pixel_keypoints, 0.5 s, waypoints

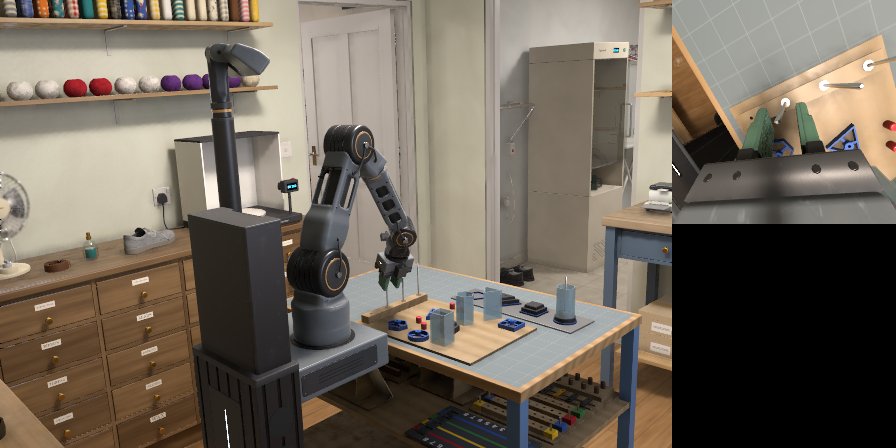R 156 172 1877, -14 80 58, 89 -14 42, 30. Base. Camera 695, -6 -97 -22

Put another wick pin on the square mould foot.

R560538500549587503555584497 B500500500
